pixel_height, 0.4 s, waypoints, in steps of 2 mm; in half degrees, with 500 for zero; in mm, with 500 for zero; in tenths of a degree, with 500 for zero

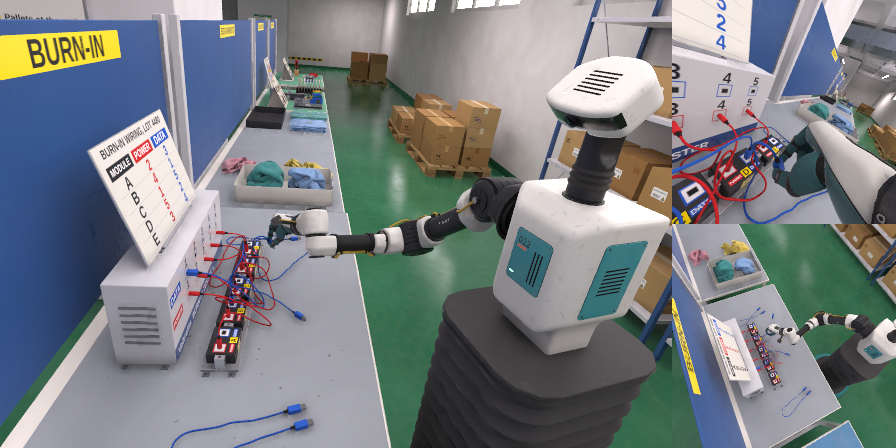R -154 626 1113, -41 90 18, -40 -35 85, 2, tips 16 35 124, 16 60 125, 7 45 62, -10 43 56, -22 42 51. Base. Camera 1619, 3 44 90, 100 -8 0

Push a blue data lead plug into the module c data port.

R253242503467522537498t501514495i502486495m500500501r500500500l501499500 B500500500
